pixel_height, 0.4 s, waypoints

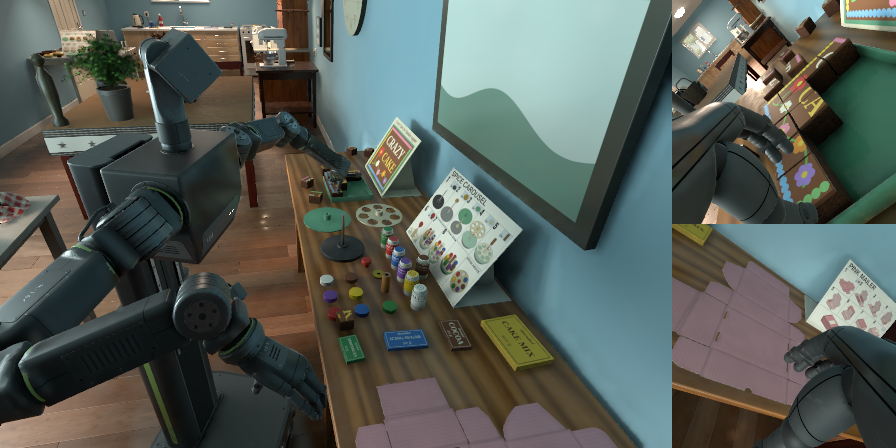R -63 517 350, 0 100 0, 99 0 -17, 81, tips 13 -10 103, 18 89 104, 3 90 105, -11 90 102, -24 88 86. L 17 742 1510, -4 97 23, 17 23 -96, 45, tips 13 -10 104, 20 -68 105, 5 -68 105, -9 -36 47, -18 -35 44. Base. Camera 806, 1 53 85, 100 -2 0

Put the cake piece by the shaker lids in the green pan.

R287393289500500500500t500500500 L345179124496528499511t500505500i500494500m500495500r501503505l500500504 B500500500
